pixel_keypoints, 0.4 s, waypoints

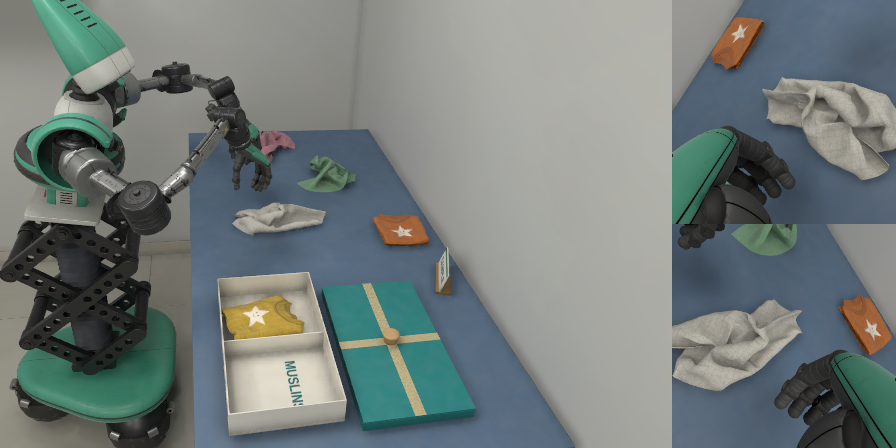R -249 -109 1651, -24 90 37, 72 -9 69, 42, tips 15 18 124, 21 75 125, 4 75 125, -13 75 121, -28 78 109. L -299 -209 1874, -25 79 55, -93 -35 8, 32, tips 15 -24 124, 21 -70 125, 4 -71 125, -12 -70 122, -28 -72 109. Base. Camera 990, 7 -85 -52

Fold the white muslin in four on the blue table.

R418379500402441502418439498t500500500i500500500l500500500 L409380498401430496412434498t501484496i500509498m500505498r500501500l500500500 B500500500
